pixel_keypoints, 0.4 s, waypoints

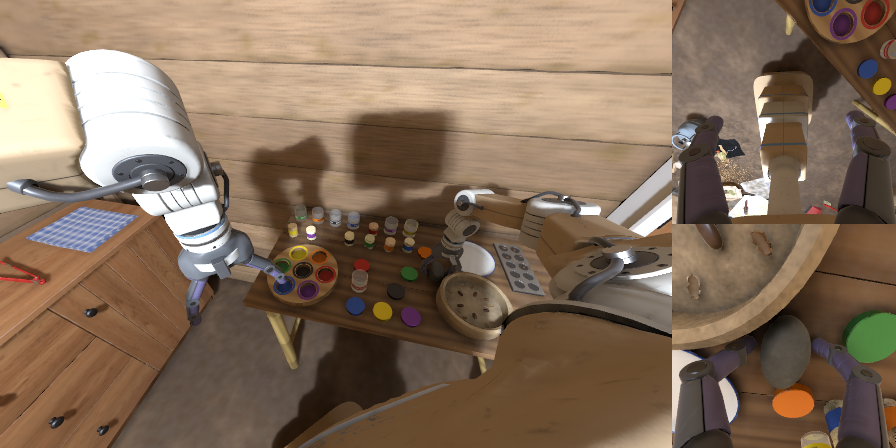R 356 171 792, 0 74 67, -100 -7 7, 57, tips 0 -37 146, 0 37 146. L -165 126 389, 0 74 67, 85 -35 39, 126, tips 0 75 146, 0 -74 147. Base. Head -32 42. Camera 676, 0 -74 -67

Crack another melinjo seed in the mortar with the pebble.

R611532488613568488587565489t500499500i500500500 L380539500444579500359639500 B500500500
